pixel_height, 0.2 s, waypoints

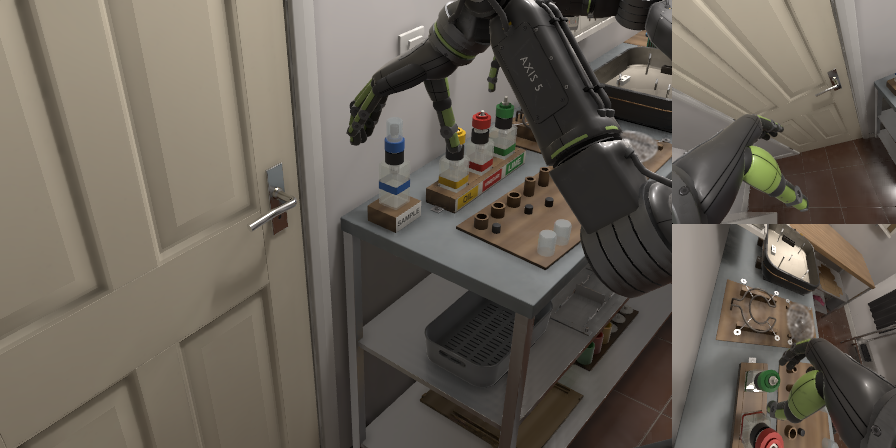R 366 623 1517, -20 98 -7, 93 21 29, 57, tips 14 11 125, 24 82 125, 6 83 125, -10 40 65, -21 39 59. L 74 388 796, 0 100 0, 91 0 -42, 96, tips 15 12 123, 21 -106 124, 4 -106 125, -13 -107 122, -28 -104 102. Base. Camera 831, -2 54 84, 100 4 0

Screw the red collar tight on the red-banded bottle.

R503087208500459500501t500500500i500500500m500500500r500500501l500500500 L407135442 B500500500
